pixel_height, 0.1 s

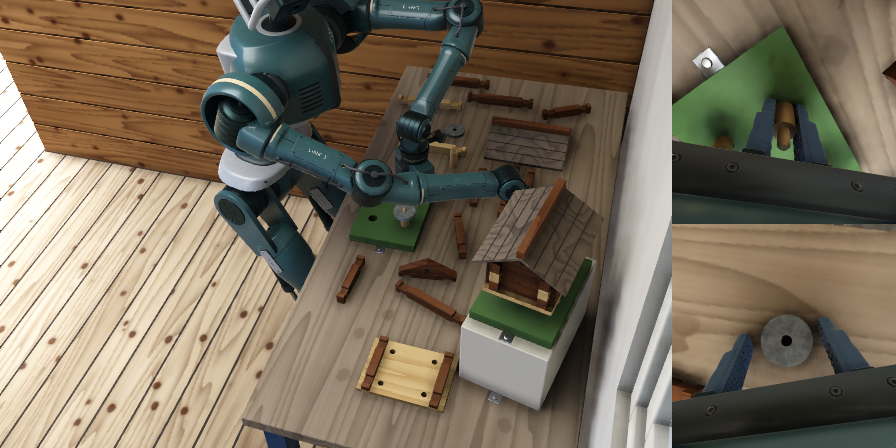R 383 1342 1246, 52 85 3, 6 0 -100, 68. L 83 1323 1389, 0 100 0, 44 -1 -90, 19. Base. Camera 1359, -6 71 70, 100 8 0

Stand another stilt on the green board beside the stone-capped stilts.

R549234017500500500460 L414194034501500500514 B500500500
